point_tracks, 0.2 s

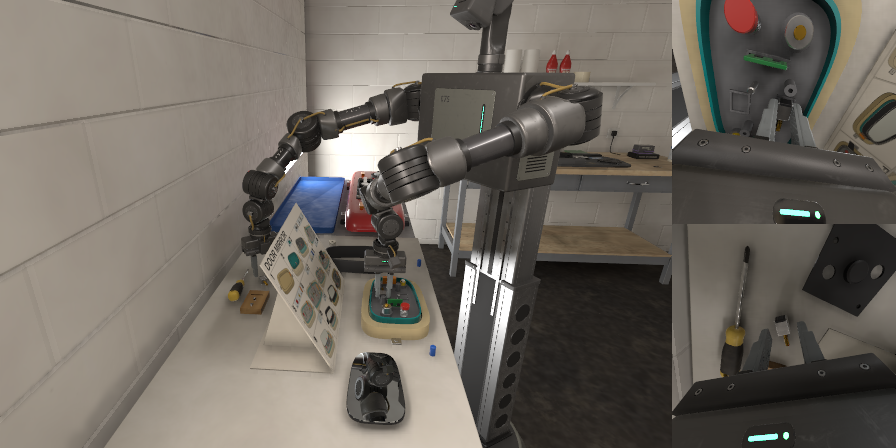R -234 150 1262, 0 94 35, 86 -18 48, 37. L 133 192 1110, -1 94 34, -100 -3 6, 19. Base. Camera 625, 0 -94 -35
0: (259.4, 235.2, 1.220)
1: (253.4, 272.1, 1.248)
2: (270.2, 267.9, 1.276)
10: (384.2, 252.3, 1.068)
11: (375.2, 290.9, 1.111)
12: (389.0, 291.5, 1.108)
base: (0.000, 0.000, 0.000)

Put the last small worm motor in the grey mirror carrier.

0: (258.8, 238.0, 1.221)
1: (252.9, 274.6, 1.250)
2: (269.6, 270.3, 1.277)
10: (384.3, 252.6, 1.070)
11: (378.7, 291.3, 1.112)
12: (385.8, 291.6, 1.110)
